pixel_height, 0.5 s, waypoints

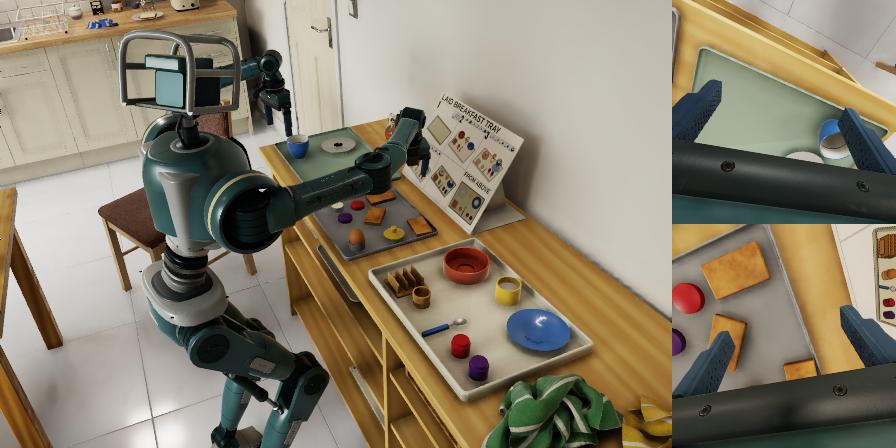R 154 858 1559, -6 96 26, 97 -1 24, 100. L -229 761 1747, 0 100 -1, -56 1 83, 110. Base. Camera 976, -3 55 84, 100 6 0

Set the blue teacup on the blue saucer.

R405174117500500500500 L278126215500500500500 B516532584
